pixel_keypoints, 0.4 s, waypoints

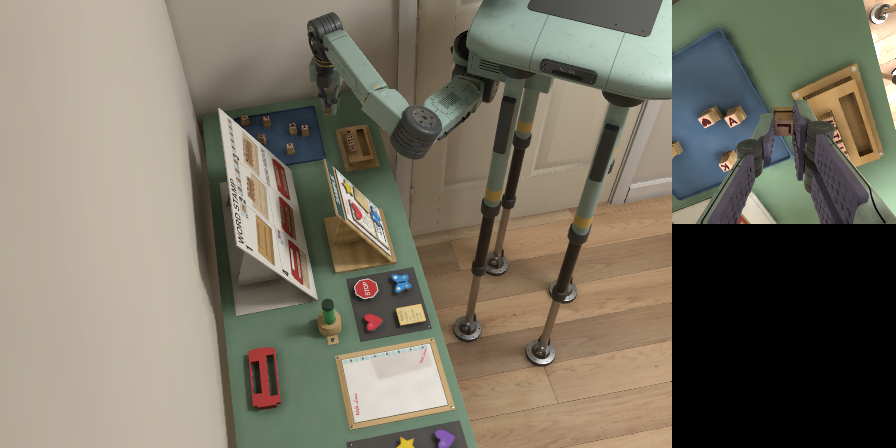R -17 -320 2050, 4 62 78, 96 19 -20, 15. Base. Camera 2316, -5 -62 -79

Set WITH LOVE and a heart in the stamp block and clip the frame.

R519283498515335496525334500 B500500500
